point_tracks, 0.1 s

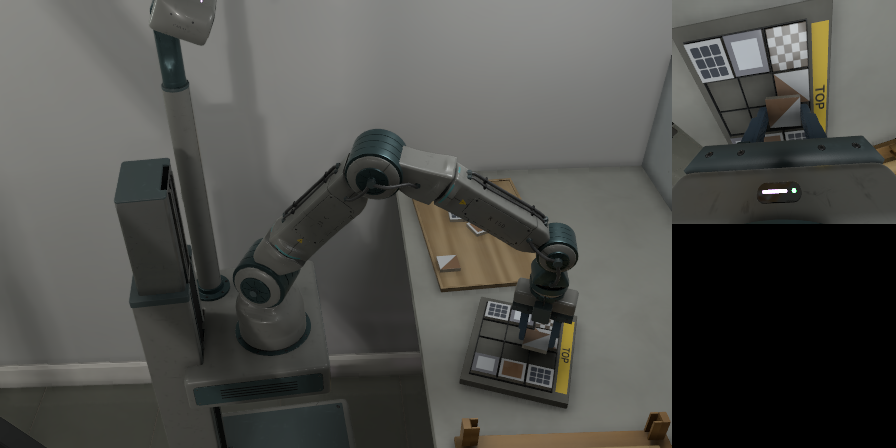R 394 220 1413, 2 80 60, 92 21 -31, 46. Base. Camera 1096, -3 -79 -61
0: (546.0, 289.9, 1.341)
1: (519.5, 331.0, 1.424)
2: (553.8, 339.9, 1.403)
base: (0.000, 0.000, 0.000)

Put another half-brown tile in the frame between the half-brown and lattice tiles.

0: (553.3, 299.7, 1.323)
1: (526.9, 341.7, 1.403)
2: (559.9, 349.1, 1.386)
